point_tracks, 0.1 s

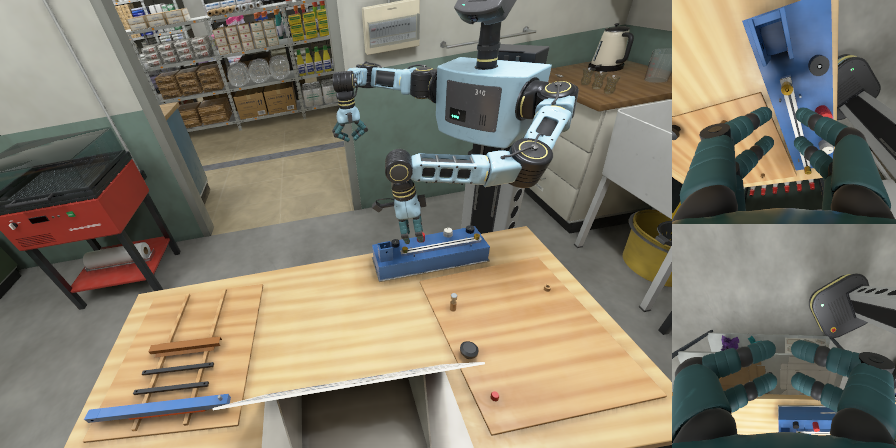R 59 -319 1308, 14 79 60, 98 -19 2, 13, tips 19 -15 109, 19 14 109, -19 15 109, -19 -15 109. L 219 29 960, 29 78 56, 15 -61 78, 24, tips 18 20 131, 19 -20 131, -19 -19 131, -19 20 131. Base. Camera 770, -14 -79 -60
0: (346.5, 109.3, 1.237)
1: (346.1, 140.9, 1.308)
2: (354.4, 139.3, 1.309)
3: (0.019, -0.015, 0.109)
4: (0.019, 0.014, 0.109)
5: (-0.019, 0.015, 0.109)
6: (-0.019, -0.015, 0.109)
10: (404.9, 198.5, 0.893)
11: (412.2, 228.4, 0.977)
12: (412.7, 238.2, 0.943)
13: (0.018, 0.020, 0.131)
14: (0.019, -0.020, 0.131)
15: (-0.019, -0.019, 0.131)
16: (-0.019, 0.020, 0.131)
base: (0.000, 0.000, 0.000)

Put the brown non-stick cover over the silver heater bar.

0: (346.2, 109.4, 1.237)
1: (345.9, 141.0, 1.308)
2: (354.2, 139.4, 1.309)
3: (0.019, -0.014, 0.109)
5: (-0.019, 0.014, 0.108)
6: (-0.019, -0.014, 0.108)
10: (404.6, 198.6, 0.893)
11: (412.0, 228.4, 0.977)
12: (412.4, 238.2, 0.943)
16: (-0.019, 0.019, 0.131)
base: (0.006, -0.020, 0.052)
